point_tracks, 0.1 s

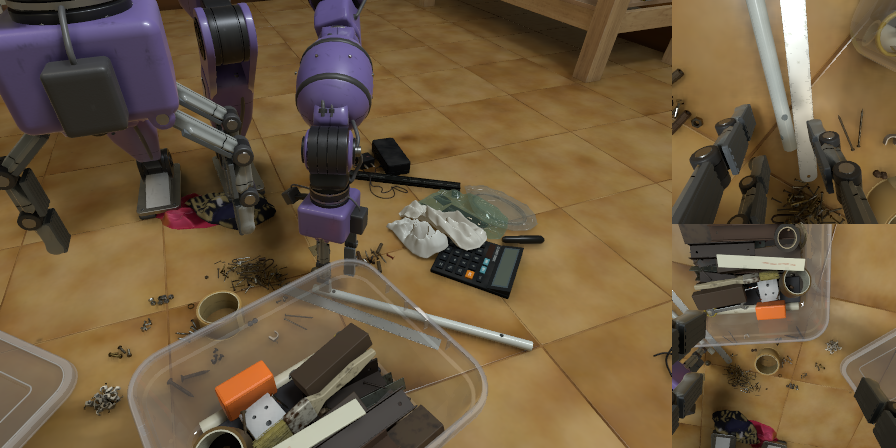R -149 2 353, 2 77 64, -94 22 -24, 128. L -10 89 783, 0 80 60, -34 56 -75, 44. Camera 628, -2 -77 -64
0: (101.3, 83.2, 0.276)
1: (243.6, 206.6, 0.370)
2: (55.5, 246.5, 0.335)
10: (329.0, 218.5, 0.711)
11: (323.5, 282.9, 0.759)
12: (335.7, 260.4, 0.807)

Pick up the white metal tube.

0: (101.5, 83.6, 0.276)
1: (243.7, 206.8, 0.371)
2: (55.8, 246.7, 0.335)
10: (329.3, 229.8, 0.725)
11: (323.4, 292.2, 0.773)
12: (335.4, 269.6, 0.821)
